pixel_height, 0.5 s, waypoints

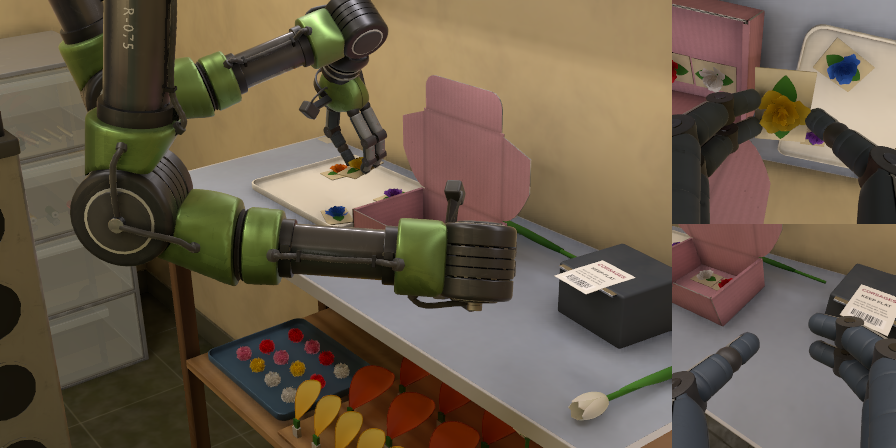R 148 523 1091, 42 40 82, 91 -10 -41, 37, tips 0 -27 145, 12 26 147, -12 26 147. L 12 528 1475, 19 98 4, -64 9 77, 32, tips 0 25 146, 12 -25 147, -12 -24 147. Base. Camera 651, -2 40 92, 100 4 0

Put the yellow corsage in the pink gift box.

R477255128500500500501t500499500i500500499m500500499 L410190120503510488486t500494498i500505499m500505499 B500500500
